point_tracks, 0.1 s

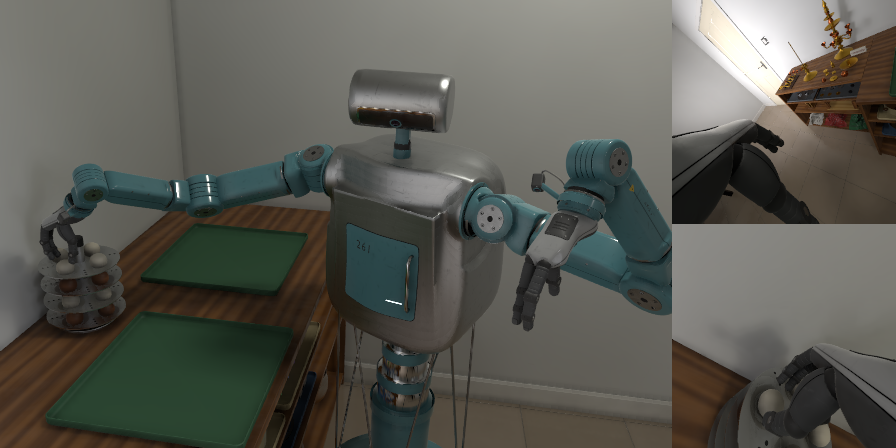R -649 76 1441, -3 92 38, -91 -19 37, 42, tips 15 18 124, 21 76 125, 4 75 125. L 297 115 889, -2 92 38, 65 -28 71, 96, tips 15 12 123, 21 -106 124, 4 -106 125. Base. Camera 841, 2 -92 -38
0: (53.9, 208.0, 1.395)
1: (71.1, 257.9, 1.429)
2: (51.6, 252.5, 1.452)
3: (0.015, 0.018, 0.124)
4: (0.021, 0.076, 0.125)
5: (0.004, 0.075, 0.125)
10: (550.8, 226.2, 0.844)
11: (553.2, 287.8, 0.931)
12: (520.7, 317.1, 0.848)
13: (0.015, 0.012, 0.123)
14: (0.021, -0.106, 0.124)
15: (0.004, -0.106, 0.125)
base: (0.000, 0.000, 0.000)

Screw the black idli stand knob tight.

0: (49.8, 207.0, 1.349)
1: (67.7, 258.1, 1.391)
2: (43.6, 250.9, 1.410)
3: (0.015, 0.013, 0.124)
4: (0.021, 0.081, 0.125)
5: (0.004, 0.080, 0.125)
10: (551.0, 226.4, 0.843)
11: (553.4, 288.0, 0.930)
12: (520.9, 317.3, 0.848)
